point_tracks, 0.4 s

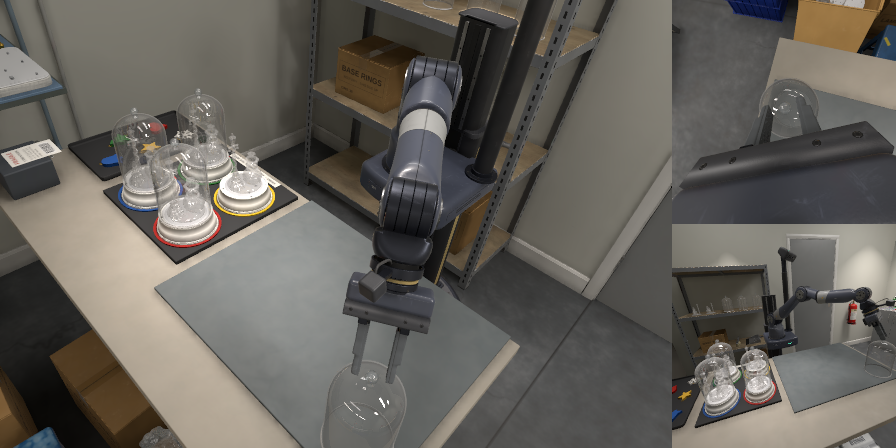R 51 195 633, -19 96 19, -97 -21 12, 36. Base. Camera 763, 8 -75 -65
0: (391.7, 283.7, 0.611)
1: (393.4, 372.2, 0.630)
2: (352.9, 361.9, 0.636)
base: (0.000, 0.000, 0.000)

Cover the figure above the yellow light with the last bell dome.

0: (390.9, 287.6, 0.616)
1: (392.5, 375.3, 0.635)
2: (352.4, 365.0, 0.642)
